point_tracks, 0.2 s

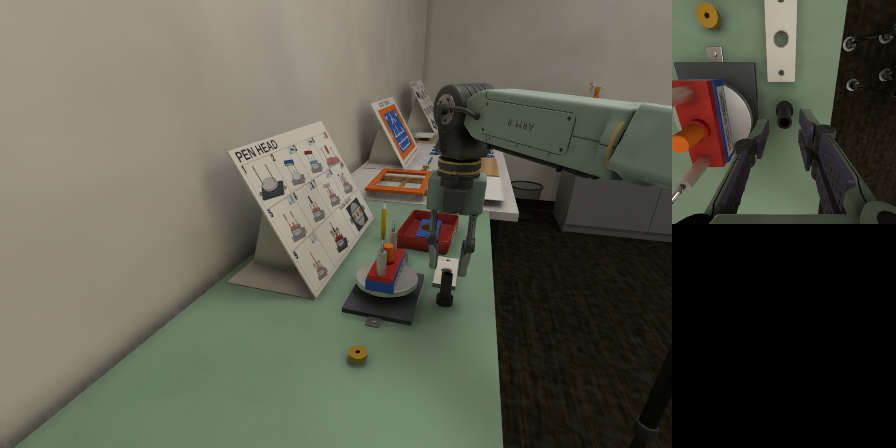R 191 60 629, 2 93 38, 94 12 -32, 35. Camera 1186, -2 -92 -38
0: (455.1, 190.3, 0.584)
1: (430.9, 255.8, 0.638)
2: (464.7, 260.5, 0.620)

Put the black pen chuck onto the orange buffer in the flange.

0: (453.4, 204.8, 0.593)
1: (429.7, 268.1, 0.647)
2: (463.0, 273.2, 0.629)
